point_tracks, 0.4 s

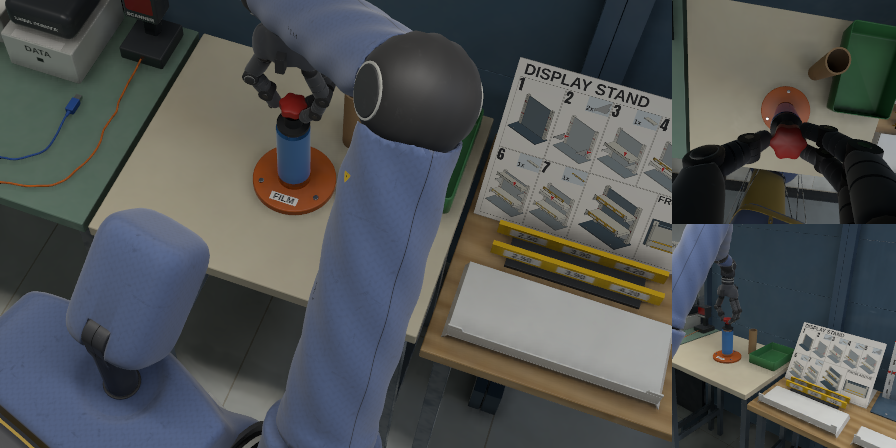R -74 -197 1581, -2 54 84, 96 23 -12, 33, tips 0 -27 175, 15 28 177, -15 30 178. Camera 1445, 2 -54 -84
0: (288.0, 49.9, 1.479)
1: (273.4, 97.2, 1.584)
2: (305.2, 104.4, 1.578)
3: (0.000, -0.027, 0.175)
4: (0.015, 0.028, 0.177)
5: (-0.015, 0.030, 0.178)

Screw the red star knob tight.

0: (288.7, 49.5, 1.480)
1: (284.9, 92.0, 1.590)
2: (294.8, 108.8, 1.572)
3: (0.000, -0.009, 0.169)
4: (0.015, 0.013, 0.173)
5: (-0.015, 0.012, 0.173)
